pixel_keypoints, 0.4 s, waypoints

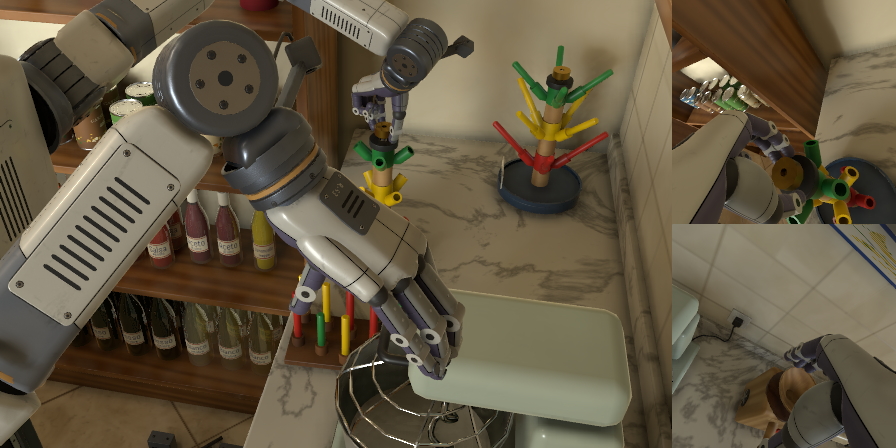R 27 75 566, 1 78 63, 93 22 -28, 96, tips 15 -12 123, 21 106 124, 4 106 125, -13 107 122, -28 104 102. L 86 -167 1272, 1 78 63, 47 55 -69, 35, tips 15 -22 125, 24 -72 126, 6 -71 125, -10 -40 66, -21 -39 59. Base. Camera 969, -1 -78 -63

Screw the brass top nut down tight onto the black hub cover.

R534455500462612500603668500 L549262500554365502540345499t500497500i500503500m500503500r500500500l500500500 B500500500
